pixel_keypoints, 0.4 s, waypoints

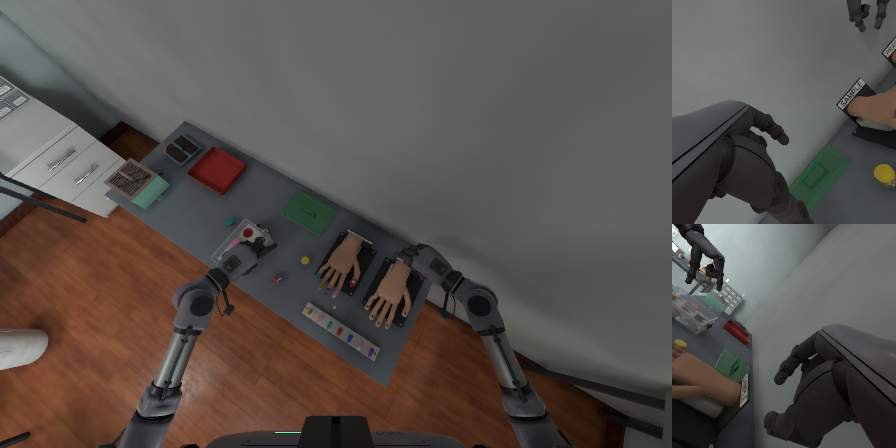R 206 105 722, -38 -12 92, -65 -67 -36, 18, tips 15 24 124, 22 69 125, 5 44 74, -11 40 66, -27 37 60. L -227 95 736, 26 -14 96, -65 70 28, 59, tips 15 6 124, 25 -93 126, 5 -43 75, -11 -40 66, -27 -38 60. Base. Head 0 69. Camera 898, 0 -36 -93

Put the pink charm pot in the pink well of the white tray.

R595567500568554498563544502t500500500i500500500m500500499r500500500l500500500 L401551547409546533420525556t500487500i499515500m500500500r500500501l500501501 B500500500 E500500
